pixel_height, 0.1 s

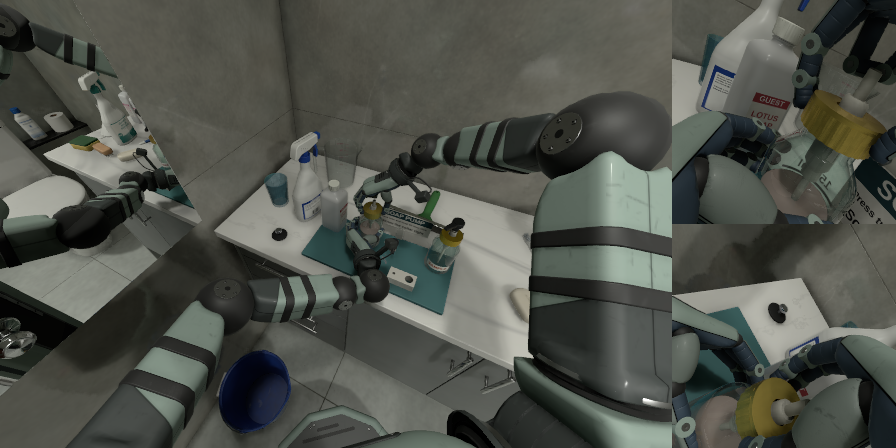R 95 464 464, 1 100 1, -98 1 18, 42, tips 12 11 105, 20 65 105, 5 67 105, -8 34 55. L 92 525 460, 53 25 81, 84 0 -54, 60, tips 15 -4 105, 19 -77 105, 4 -77 105, -10 -76 102. Base. Head -12 48. Camera 607, 0 75 67, 100 0 0

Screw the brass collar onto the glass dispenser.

R372208143501551499484t503527494i499486498m500484496r500500498 L368226079500500500485t501453486i498528496m500515498r500505500 B500500500
